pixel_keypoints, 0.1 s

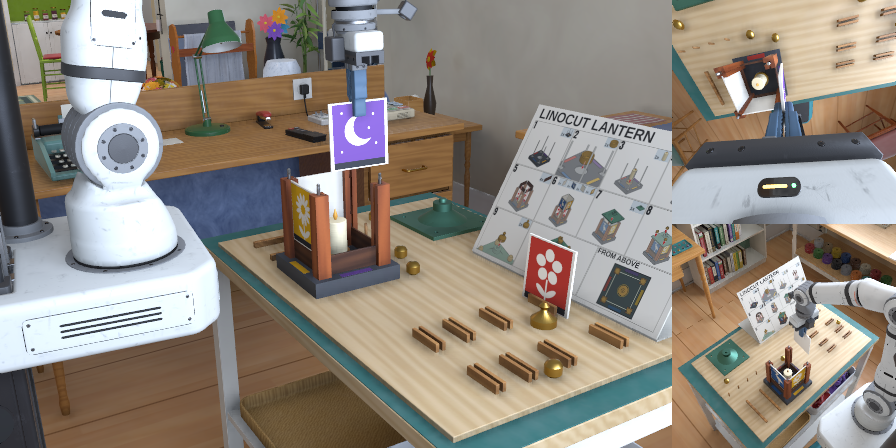R 34 -183 1215, 5 94 33, 38 29 -88, 3. Base. Camera 1368, -3 -94 -33

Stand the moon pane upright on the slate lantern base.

R508232520507343517513347522
